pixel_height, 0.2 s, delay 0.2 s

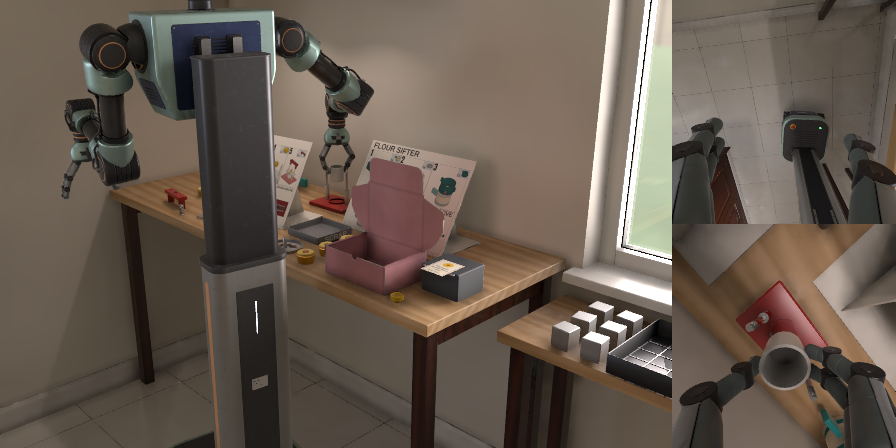R -5 656 2514, -1 100 -1, -99 -1 -14, 42, tips 0 -30 145, 12 30 146, -12 29 146. L -740 607 2121, 0 100 0, 84 0 55, 126, tips 0 75 145, 12 -74 147, -12 -74 147. Base. Camera 796, 0 32 95, 100 1 0

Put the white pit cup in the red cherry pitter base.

R336187069500500499485t500517495i500487497m500488497 L090188189 B500500500
